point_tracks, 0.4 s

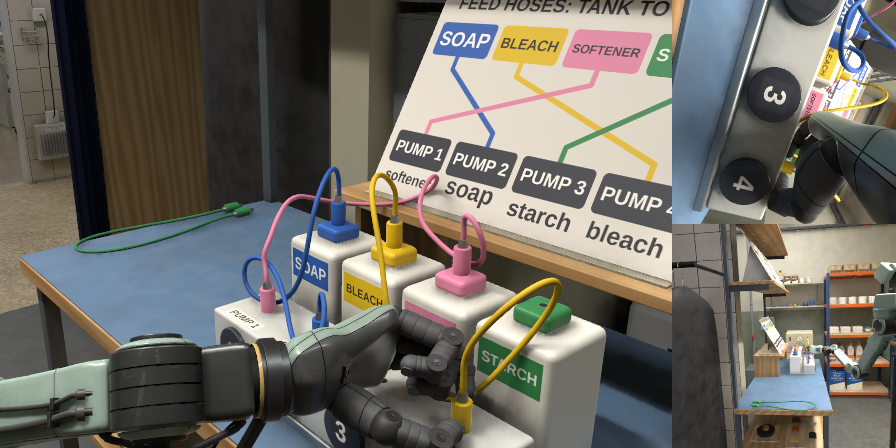R 116 161 600, 91 34 -22, 37 -48 80, 16, tips 23 33 129, 23 82 130, 8 53 89, -13 48 80. Base. Camera 443, 0 -95 -32
0: (342.3, 359.0, 0.627)
1: (467.7, 427.7, 0.586)
2: (476.7, 398.7, 0.614)
3: (0.023, 0.033, 0.129)
4: (0.023, 0.082, 0.130)
5: (0.008, 0.053, 0.089)
6: (-0.013, 0.048, 0.080)
base: (0.000, 0.000, 0.000)

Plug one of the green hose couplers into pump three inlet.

0: (322.0, 353.1, 0.632)
1: (445.0, 420.4, 0.591)
2: (454.8, 392.4, 0.619)
3: (0.023, 0.033, 0.128)
4: (0.023, 0.081, 0.130)
6: (-0.014, 0.048, 0.080)
base: (0.000, 0.000, 0.001)
